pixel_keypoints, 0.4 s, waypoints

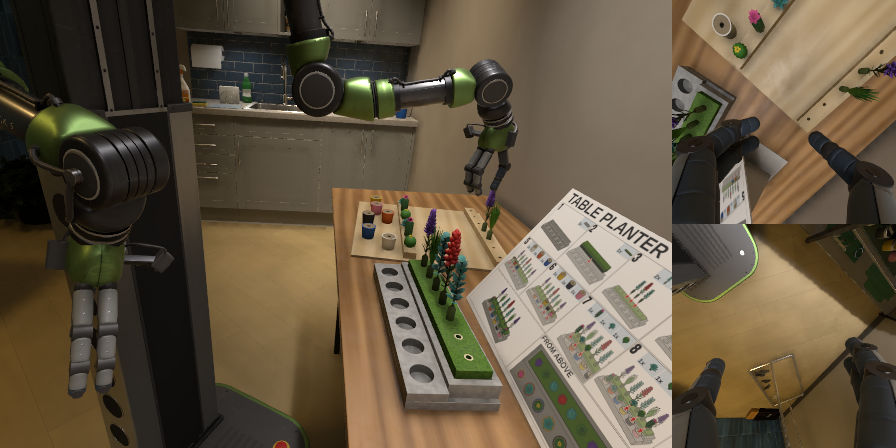R -301 152 442, -15 99 5, 63 14 -76, 126, tips 0 -75 146, 12 74 147, -12 74 147. L 351 -89 869, -8 92 39, 85 -14 51, 53, tips 0 36 146, 12 -34 147, -12 -34 147. Base. Camera 453, 6 -92 -40

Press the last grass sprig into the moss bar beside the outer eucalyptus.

R262541501i500500500m500500500 L674382637672447630653451634t500500500i500500500m500500500 B500500500
